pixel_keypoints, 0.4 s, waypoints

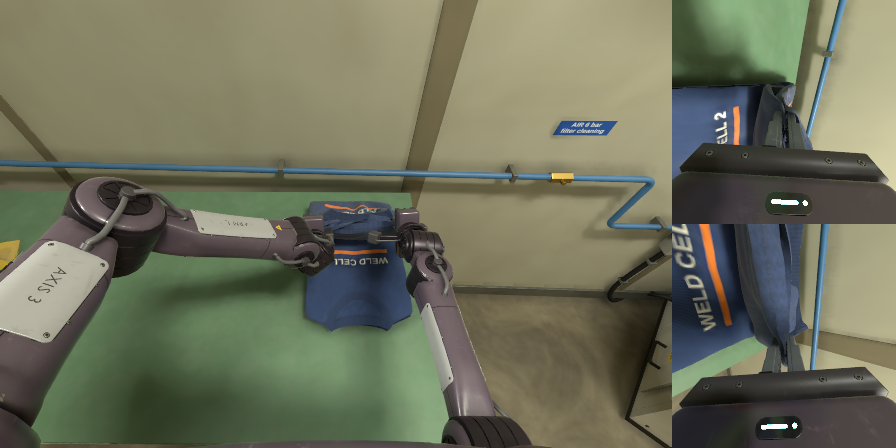R 161 -4 870, -6 -25 97, -5 -97 -25, 8. L -56 11 858, -6 -25 97, -4 -97 -25, 6. Base. Head 0 52. Camera 1644, 0 -61 -79

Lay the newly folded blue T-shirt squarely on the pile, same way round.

R577610481565587484564577487 L481623481480588487481597483 B500500500
